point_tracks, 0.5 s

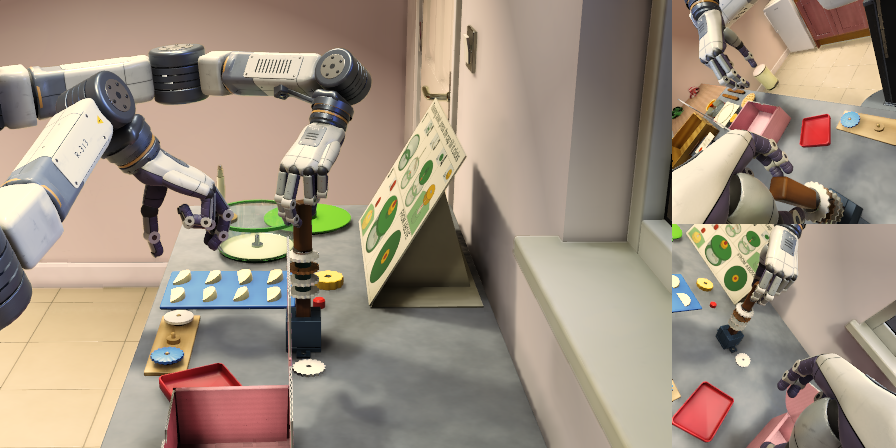R -199 24 1324, 0 94 34, 90 -15 42, 58, tips 15 10 124, 24 83 126, 6 83 125, -10 40 66, -21 39 60. L -53 -18 1554, 0 94 33, 49 -29 82, 37, tips 15 -20 125, 24 -72 125, 7 -73 126, -10 -40 66, -21 -39 59. Base. Camera 736, 0 -94 -34
0: (178.6, 153.2, 1.284)
1: (154.7, 245.9, 1.308)
2: (211.7, 236.5, 1.340)
3: (0.015, 0.010, 0.124)
4: (0.024, 0.083, 0.126)
5: (0.006, 0.083, 0.125)
6: (-0.010, 0.040, 0.066)
7: (-0.021, 0.039, 0.060)
10: (299.7, 136.2, 1.514)
11: (310.3, 206.5, 1.577)
12: (290.9, 216.9, 1.530)
13: (0.015, -0.020, 0.125)
14: (0.024, -0.072, 0.125)
15: (0.007, -0.073, 0.126)
16: (-0.010, -0.040, 0.066)
17: (-0.021, -0.039, 0.059)
base: (0.000, 0.000, 0.000)

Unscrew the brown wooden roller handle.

0: (178.5, 153.1, 1.283)
1: (154.5, 245.8, 1.308)
2: (211.7, 236.3, 1.340)
5: (0.006, 0.084, 0.125)
6: (-0.010, 0.041, 0.066)
10: (299.7, 136.1, 1.512)
11: (312.9, 209.2, 1.563)
12: (288.2, 213.9, 1.542)
13: (0.015, -0.027, 0.125)
14: (0.024, -0.067, 0.125)
15: (0.006, -0.067, 0.126)
16: (-0.011, -0.040, 0.066)
17: (-0.022, -0.040, 0.059)
